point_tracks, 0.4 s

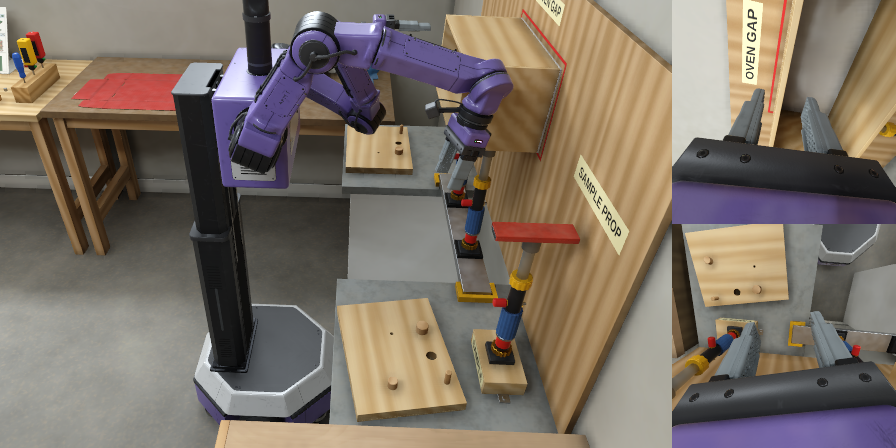R 240 -103 1174, -25 80 54, -22 -59 78, 59. L 208 -439 1310, 100 3 -1, -2 80 60, 44. Base. Camera 1808, 1 -80 -60
0: (469.8, 123.6, 1.109)
1: (455.5, 184.5, 1.143)
2: (441.3, 165.1, 1.205)
10: (372.3, 36.4, 1.312)
11: (421.5, 51.1, 1.329)
12: (424.6, 23.9, 1.290)
base: (0.000, 0.000, 0.000)

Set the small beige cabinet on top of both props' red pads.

0: (469.9, 123.4, 1.110)
1: (455.6, 184.3, 1.143)
2: (441.4, 165.0, 1.205)
10: (364.0, 36.2, 1.311)
11: (413.2, 50.9, 1.330)
12: (416.1, 23.8, 1.291)
